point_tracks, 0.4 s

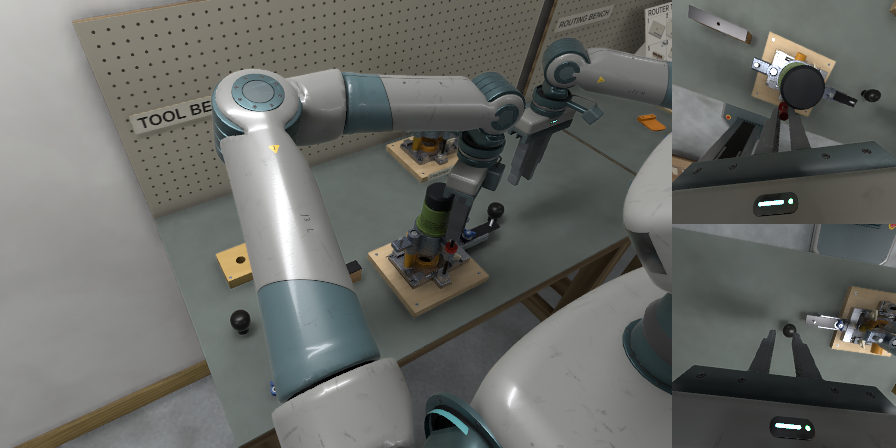R 411 -107 968, -1 70 71, -88 34 -34, 31. L 223 9 809, 0 70 71, 52 -61 60, 16. Base. Camera 761, 0 -70 -71
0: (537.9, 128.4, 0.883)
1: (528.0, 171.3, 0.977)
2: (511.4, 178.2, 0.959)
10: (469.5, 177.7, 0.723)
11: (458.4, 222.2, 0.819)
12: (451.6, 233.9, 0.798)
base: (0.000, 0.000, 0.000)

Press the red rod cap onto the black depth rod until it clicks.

10: (468.9, 179.6, 0.726)
11: (456.6, 226.1, 0.818)
12: (452.6, 232.9, 0.805)
